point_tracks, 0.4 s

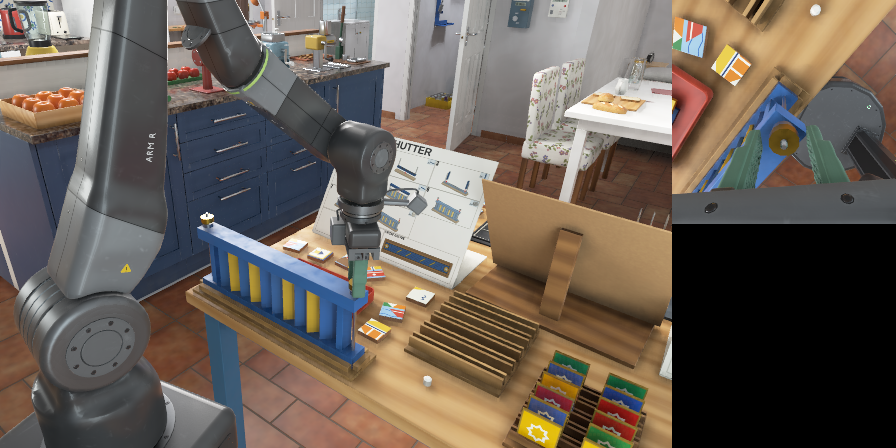R 34 95 816, -3 89 45, 10 45 -89, 40. Base. Camera 1429, 3 -89 -45
0: (359.3, 215.0, 0.762)
1: (353.1, 270.7, 0.842)
2: (358.1, 290.7, 0.789)
base: (0.000, 0.000, 0.000)

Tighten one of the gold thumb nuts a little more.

0: (359.2, 215.0, 0.762)
1: (354.7, 277.0, 0.825)
2: (356.3, 283.8, 0.807)
